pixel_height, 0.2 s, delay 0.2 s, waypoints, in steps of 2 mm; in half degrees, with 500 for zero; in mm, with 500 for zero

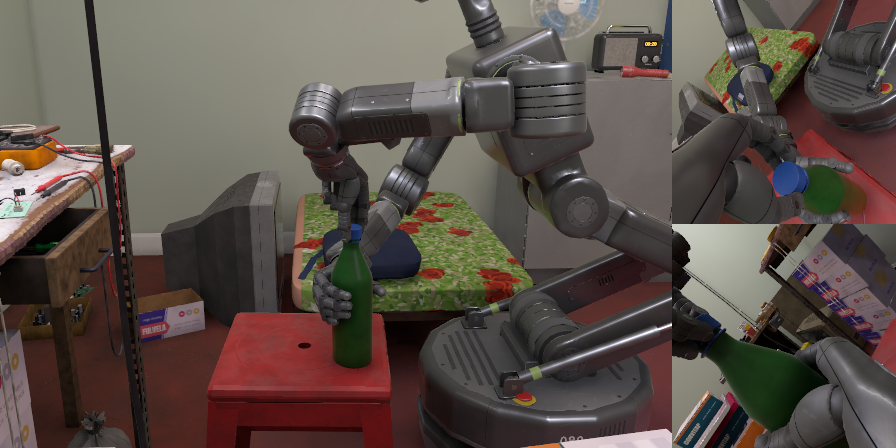R 34 425 992, 51 0 -86, -86 -2 -51, 48, tips 16 7 127, 21 71 125, 4 69 126, -12 69 123, -28 83 110. L 24 318 1010, 0 100 0, -33 0 -94, 26, tips 15 -25 124, 24 -66 125, 6 -66 125, -10 -40 65, -21 -39 58. Camera 996, 0 29 96, 100 0 0

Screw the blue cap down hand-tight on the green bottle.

R356294285501500499484t499522500i500486497m500494498r500495499l500501500 L350229339499550500484t505459481i497521492m499520490r500500496l501500497
